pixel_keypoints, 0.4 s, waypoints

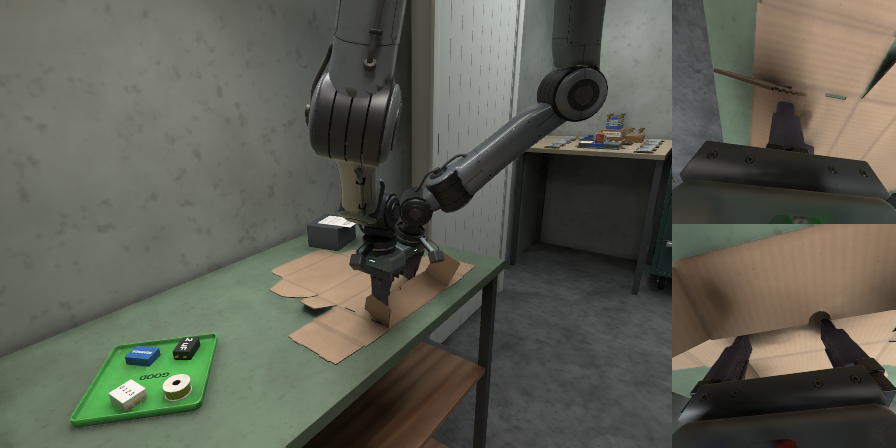R 148 140 1001, -13 86 50, -71 27 -65, 93. L 96 168 881, 6 94 33, -71 -19 67, 0. Base. Camera 483, -6 -94 -32

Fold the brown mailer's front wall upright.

R571532498576578501546608497 L543538497539612499548618494 B500500500
